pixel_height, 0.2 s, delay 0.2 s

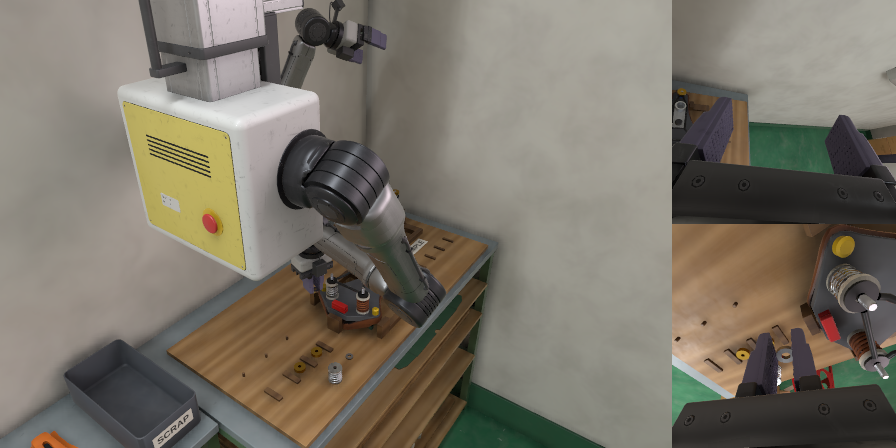R -70 811 1065, 0 100 0, 83 0 56, 18. L 85 281 1381, 84 39 39, 54 -49 -68, 94. Base. Camera 972, -1 51 86, 100 1 0

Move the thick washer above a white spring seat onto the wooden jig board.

R305298133500536500492 L369048691
